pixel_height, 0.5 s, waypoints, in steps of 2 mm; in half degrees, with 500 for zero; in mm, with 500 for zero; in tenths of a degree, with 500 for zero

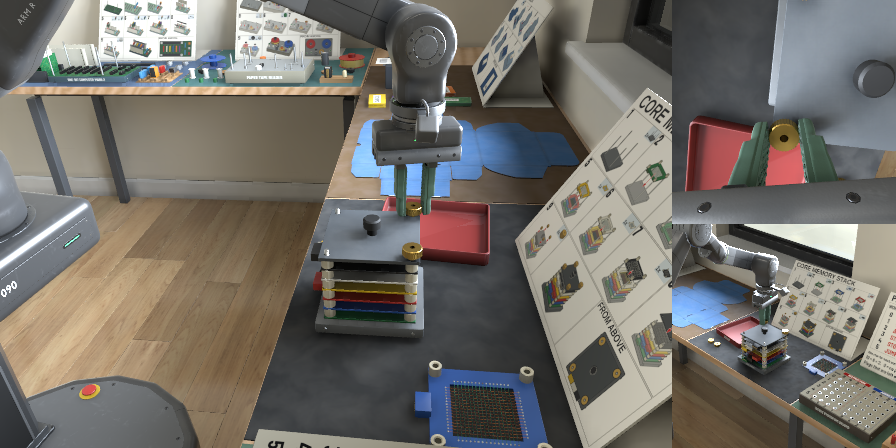R 94 362 667, 0 100 0, -100 -1 -8, 24. Base. Camera 1241, -2 50 86, 100 4 0

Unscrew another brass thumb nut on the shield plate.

R413204440501365501477 B500500500
